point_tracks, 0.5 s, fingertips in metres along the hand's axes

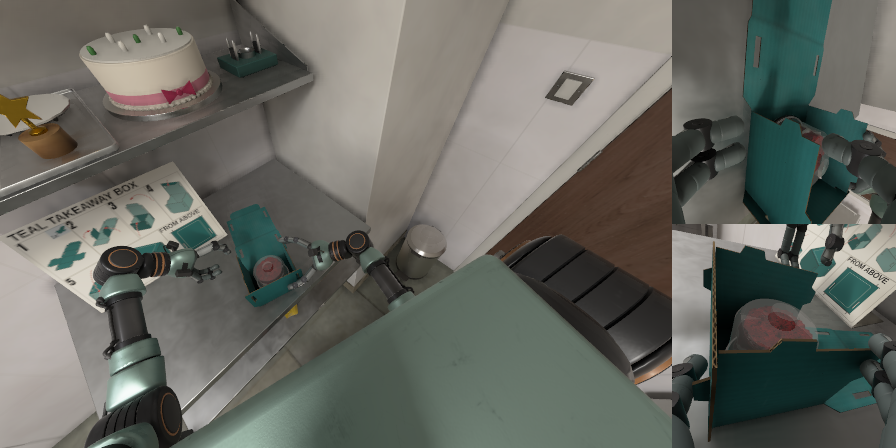R -149 122 702, -93 26 25, -21 -95 22, 126, tips 0 -72 145, 12 75 145, -12 71 146. L -345 112 683, 56 8 83, 57 -76 -31, 58, tips 0 38 136, 12 -38 137, -12 -37 138. Base. Camera 725, 0 -59 -81
0: (322.6, 253.2, 0.672)
1: (291.2, 285.7, 0.686)
2: (283.6, 239.4, 0.718)
3 thumb: (0.000, -0.072, 0.145)
4 index: (0.012, 0.075, 0.145)
5 middle: (-0.012, 0.071, 0.146)
10: (177.2, 262.2, 0.584)
11: (227.4, 250.5, 0.671)
12: (216.9, 268.6, 0.696)
13 thumb: (0.000, 0.038, 0.136)
14 index: (0.012, -0.038, 0.137)
15 middle: (-0.012, -0.037, 0.138)
base: (0.000, 0.000, 0.000)

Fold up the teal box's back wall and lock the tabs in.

0: (327.5, 252.8, 0.693)
1: (294.0, 283.9, 0.688)
2: (288.4, 238.7, 0.730)
4 index: (0.012, 0.068, 0.147)
10: (192.8, 252.4, 0.668)
11: (232.1, 238.3, 0.764)
12: (224.5, 256.9, 0.784)
14 index: (0.012, -0.038, 0.138)
15 middle: (-0.012, -0.038, 0.137)
